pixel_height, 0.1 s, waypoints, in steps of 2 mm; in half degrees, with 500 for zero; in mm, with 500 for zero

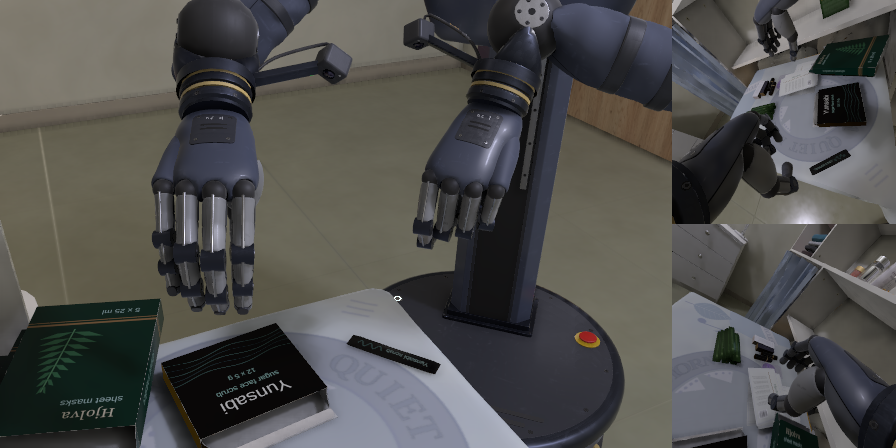R -78 296 426, 2 95 -31, 7 -31 -95, 49, tips 15 15 124, 21 79 126, 4 79 125, -12 80 122, -27 82 110. L 103 340 570, -9 99 5, 47 0 88, 20, tips 17 -22 106, 17 -72 108, 6 -44 75, -10 -40 66, -21 -39 60. Camera 1104, 0 50 87, 100 0 0

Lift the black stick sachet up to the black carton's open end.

R239306392501501500501t500500500i500500500m500500500r500500500l500500500 L435256370500499499501t500500500i500500500m500500500r500500500l501500499
